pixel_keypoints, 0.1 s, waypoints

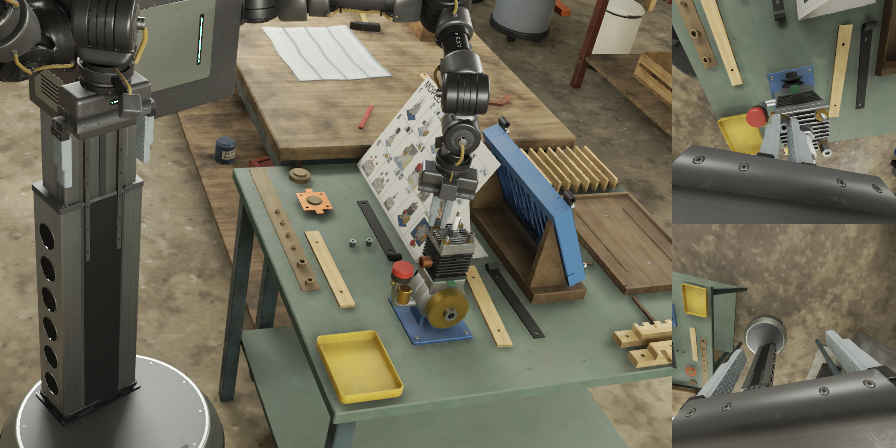R -310 -80 1258, -15 81 57, -71 32 -63, 110. L 206 -8 1896, -15 81 57, 98 18 0, 12. Base. Camera 2086, 15 -81 -57

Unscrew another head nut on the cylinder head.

R270290500 L613418500603489503597494496 B500500500
